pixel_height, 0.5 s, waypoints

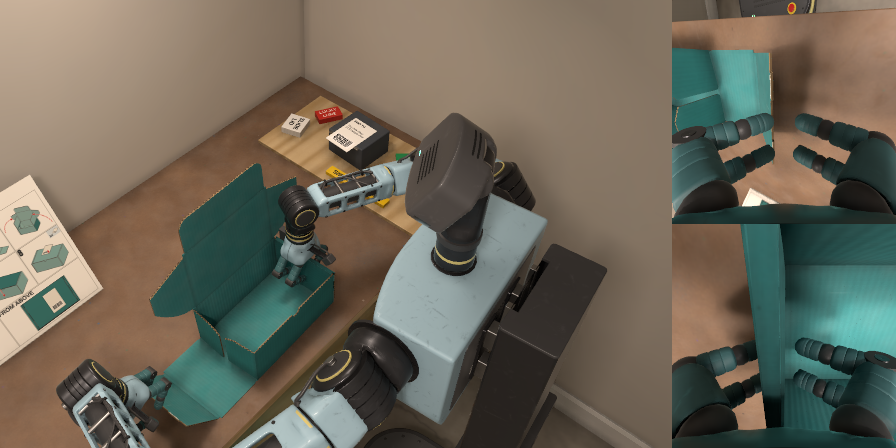R -55 1270 992, 1 100 1, -61 1 -80, 20, tips 19 -18 108, 19 17 108, -19 17 108, -19 -18 108. L -324 1222 634, 24 92 31, -56 39 -73, 17, tips 19 17 109, 19 -17 109, -19 -17 109, -19 17 109. Base. Camera 1311, 1 74 67, 100 -2 0

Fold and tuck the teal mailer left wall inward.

R301273040500500500489t500504498i500494498m500494498r500507497 L158411056507500494508t500504500i500495500m500496500r500504500 B500500500
